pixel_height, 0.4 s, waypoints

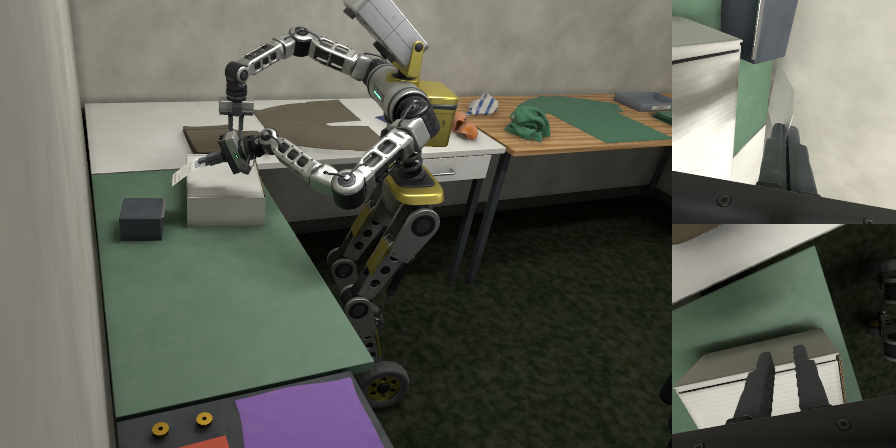R -260 733 1811, 0 100 0, 97 0 22, 20. L -305 705 1500, -91 41 1, -41 -91 -9, 0. Base. Camera 895, 6 50 86, 99 -11 0

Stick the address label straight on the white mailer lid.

R235132162 L233152175500498500503
